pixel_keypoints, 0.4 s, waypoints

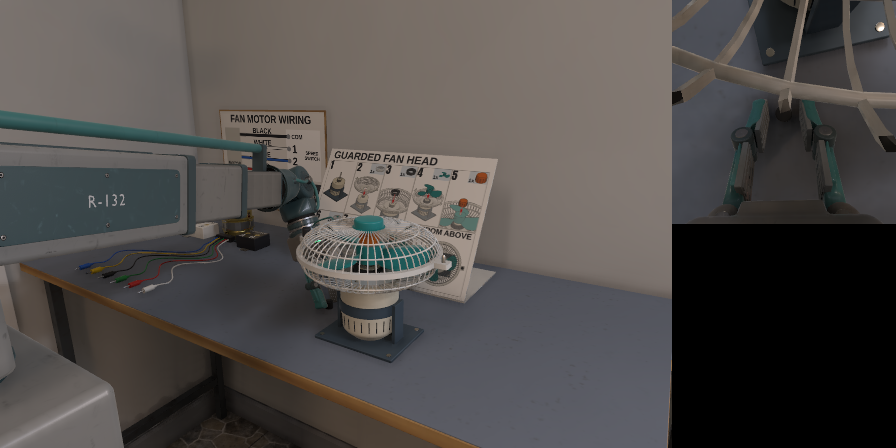R -16 143 934, 32 95 -5, -71 20 -68, 30. Base. Camera 412, -2 -96 -27

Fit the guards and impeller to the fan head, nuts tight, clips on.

R471521500495606489487611510 B500500500
